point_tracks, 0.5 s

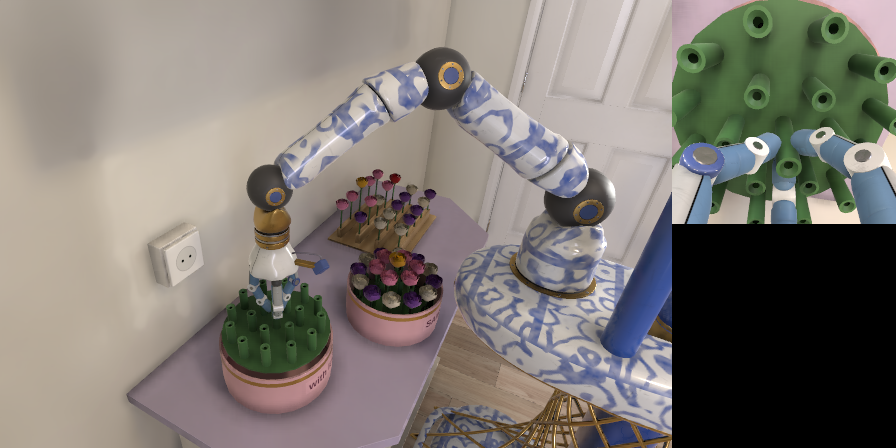R -115 157 810, -4 86 51, -72 33 -61, 9, tips 0 -11 146, 13 7 147, -10 6 147. Base. Camera 725, 3 -86 -52
0: (272.2, 253.6, 0.749)
1: (280.7, 301.9, 0.819)
2: (268.4, 308.7, 0.802)
3: (0.000, -0.011, 0.146)
4: (0.013, 0.007, 0.147)
5: (-0.010, 0.006, 0.147)
base: (0.000, 0.000, 0.000)

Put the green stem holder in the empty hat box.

0: (274.2, 265.3, 0.773)
1: (280.0, 314.6, 0.835)
2: (271.4, 318.8, 0.823)
3: (0.000, 0.002, 0.138)
4: (-0.008, -0.002, 0.135)
5: (0.008, -0.005, 0.135)
